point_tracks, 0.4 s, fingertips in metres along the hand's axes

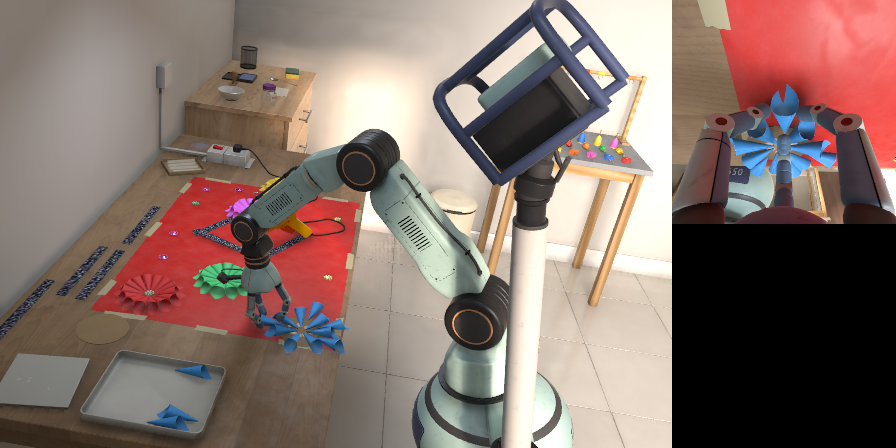R -168 224 1608, 9 89 45, 53 -42 73, 37, tips 0 -26 148, 21 13 146, -25 15 147. Base. Camera 1722, 13 -88 -45
0: (258.9, 272.9, 1.554)
1: (258.4, 321.6, 1.587)
2: (272.8, 309.1, 1.629)
3 thumb: (0.000, -0.026, 0.148)
4 index: (0.021, 0.013, 0.146)
5 middle: (-0.025, 0.015, 0.147)
base: (0.000, 0.000, 0.000)

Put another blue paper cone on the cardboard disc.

0: (257.5, 261.2, 1.524)
1: (256.9, 311.1, 1.557)
2: (271.9, 298.5, 1.600)
3 thumb: (0.000, -0.028, 0.147)
4 index: (0.022, 0.014, 0.147)
5 middle: (-0.023, 0.014, 0.147)
